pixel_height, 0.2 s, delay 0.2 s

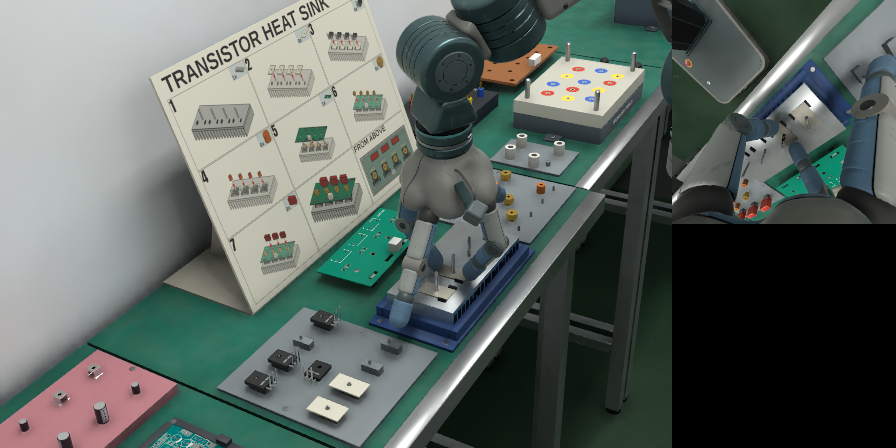R 97 605 909, 6 99 9, -84 0 55, 26, tips 0 -23 157, 124 0 138, 0 23 157, -124 0 138. Camera 659, -3 51 86, 100 6 0

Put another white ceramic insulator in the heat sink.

R446250074500500500501t500499500i500500500m500500500r501500500
